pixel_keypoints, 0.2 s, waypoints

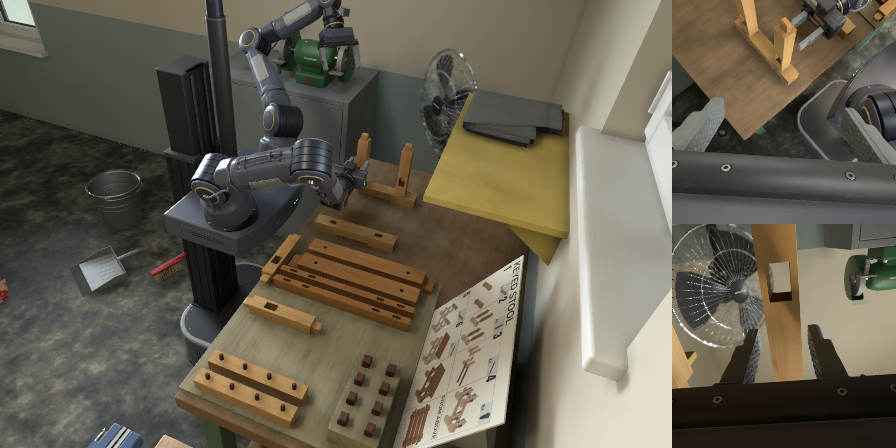R 78 -205 1534, 37 -56 74, -93 -28 26, 44. L 21 -540 1562, 19 98 6, -92 20 -33, 110. Base. Camera 928, 5 -78 -62

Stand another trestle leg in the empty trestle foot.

R508435497530412498512405498 L498210500487265500522260500 B500501500
